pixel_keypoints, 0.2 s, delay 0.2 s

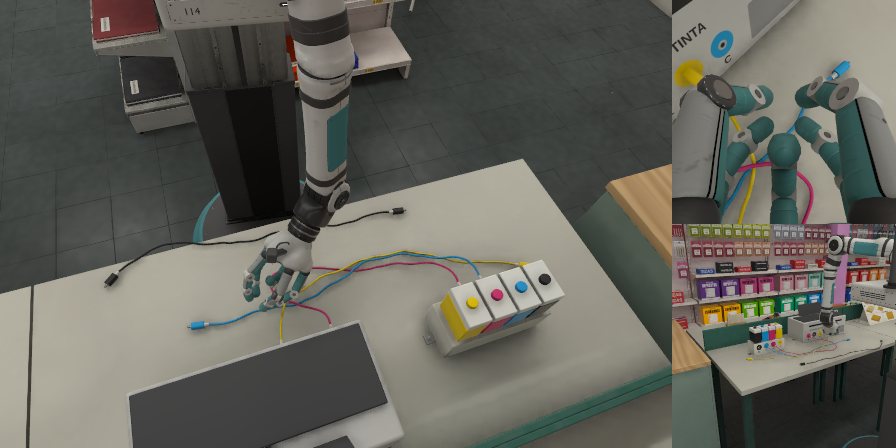R -145 146 859, -51 84 20, -27 -38 89, 29, tips 0 -29 147, 27 -8 147, 11 15 147, 12 -17 93, -17 -5 147. Camera 897, 4 -53 -85

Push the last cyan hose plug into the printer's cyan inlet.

R449547496410619502415598511t500500501i500500500m500500501r500500500l500500501
